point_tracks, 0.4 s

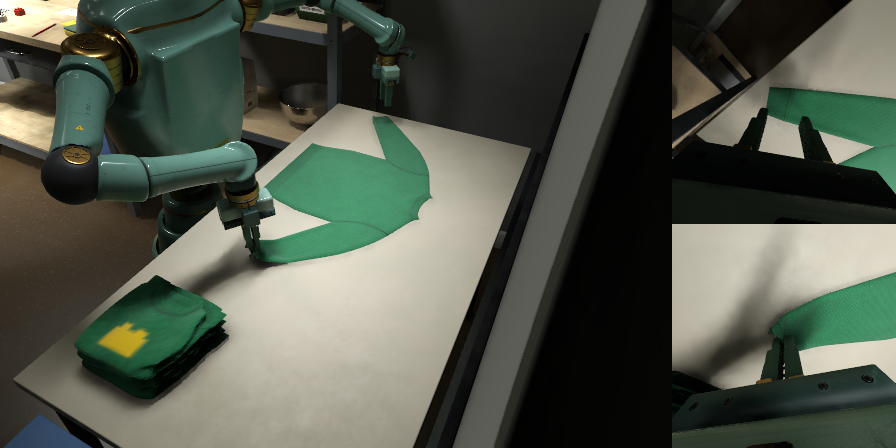R -184 43 1073, 6 79 61, 91 -30 30, 4. L 163 -410 1578, 1 77 63, 20 62 -76, 44. Base. Camera 763, 1 -77 -63
0: (243.1, 198.0, 1.000)
1: (247.2, 244.0, 1.070)
2: (257.5, 240.7, 1.077)
10: (386.9, 61.9, 1.502)
11: (387.5, 102.2, 1.553)
12: (381.9, 94.0, 1.602)
base: (0.000, 0.000, 0.000)

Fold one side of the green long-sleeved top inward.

0: (243.0, 177.0, 0.992)
1: (250.7, 225.5, 1.058)
2: (259.5, 222.1, 1.065)
10: (386.9, 62.0, 1.502)
11: (387.5, 102.3, 1.553)
12: (381.9, 94.0, 1.602)
